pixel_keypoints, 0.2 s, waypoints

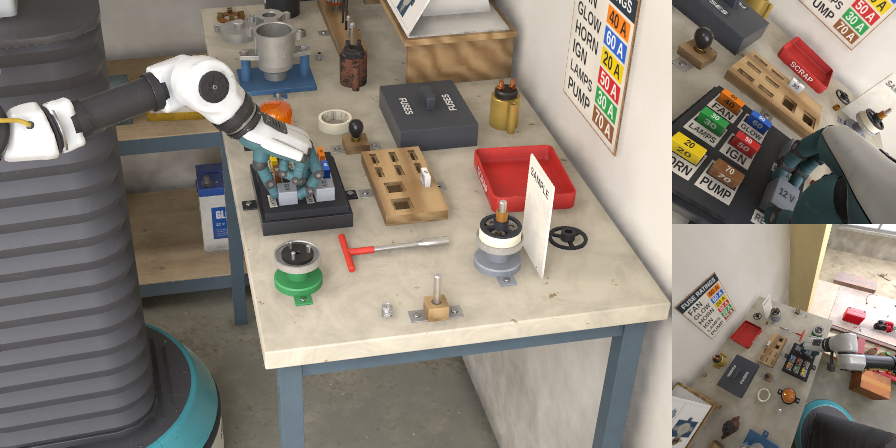R -72 -53 1574, 4 82 56, 98 -13 13, 21, tips 15 28 124, 23 64 125, 3 64 123, -10 43 56, -22 42 51. Base. Camera 895, -1 -83 -56

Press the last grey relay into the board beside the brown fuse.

R445356504441461504458459503t508552469i497473488m502477488r500500500l500500500 B500500500
